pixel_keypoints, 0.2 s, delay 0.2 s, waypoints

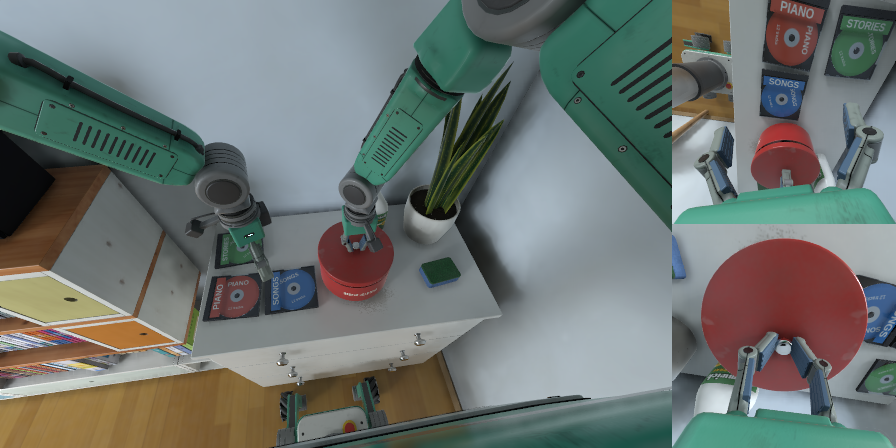R 52 56 662, 0 62 79, -99 11 -8, 18. L -170 61 552, -1 61 79, -49 -69 53, 116. Base. Head -9 52. Camera 684, 0 -62 -79

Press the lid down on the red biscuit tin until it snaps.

R522487505523531503515532505 L404488499411508500432579499 B500500500 E503498
